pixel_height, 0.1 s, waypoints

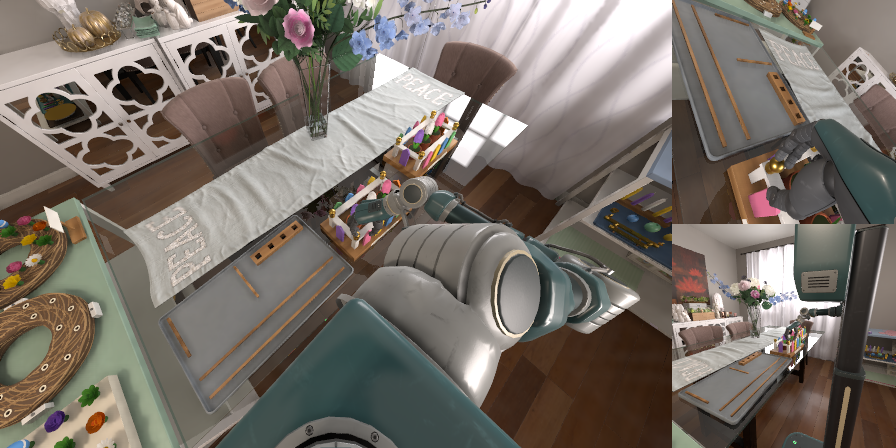R 85 617 323, -2 100 -3, -99 -2 13, 30, tips 15 24 125, 24 70 125, 6 69 125, -10 40 66, -21 39 59. Base. Head -46 60. Camera 754, 0 87 50, 100 0 0

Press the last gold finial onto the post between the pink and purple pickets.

R359230141500500498502t499499500i500499501m500504501r500501499l500500500 B500500500 E502500
